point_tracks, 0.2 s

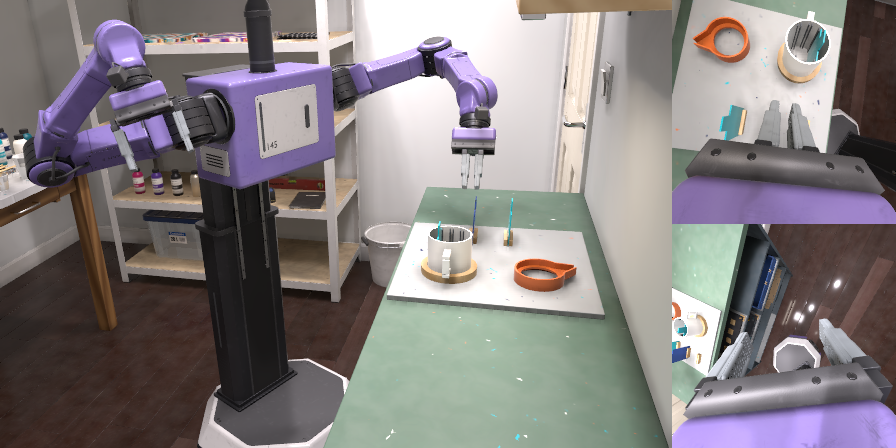R -315 -124 1071, 34 94 4, -92 34 -17, 94. L 302 -92 1332, -11 98 -19, -97 -6 25, 16. Base. Camera 584, -4 -93 -37
0: (135.9, 90.6, 1.066)
1: (190.2, 143.8, 1.081)
2: (128.4, 164.3, 1.061)
10: (473.3, 131.0, 1.354)
11: (461.8, 181.5, 1.337)
12: (478.1, 182.1, 1.327)
base: (0.000, 0.000, 0.000)

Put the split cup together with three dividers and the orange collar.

0: (136.0, 90.7, 1.066)
1: (190.2, 144.0, 1.080)
2: (128.4, 164.4, 1.061)
10: (477.8, 139.7, 1.386)
11: (466.6, 189.3, 1.368)
12: (482.6, 190.0, 1.359)
